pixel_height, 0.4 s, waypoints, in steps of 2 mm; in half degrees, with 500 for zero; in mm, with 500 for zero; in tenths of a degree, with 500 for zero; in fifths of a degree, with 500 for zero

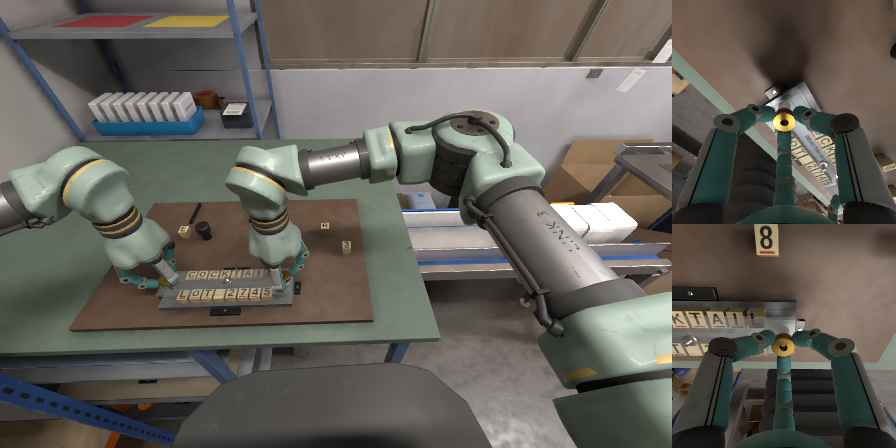R -106 458 310, 0 100 0, 89 0 -46, 24, tips 0 -20 146, 16 10 146, -17 10 146. L -343 457 301, 0 100 0, 3 0 100, 24, tips 0 20 146, 17 -10 146, -17 -9 147. Base. Head -3 45. Camera 1428, 0 71 71, 100 0 0

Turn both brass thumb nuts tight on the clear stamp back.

R283274484501615500485t500503499i496500499m504496498 L164277485500620500485t500497499i497501499m505502498 B500500500
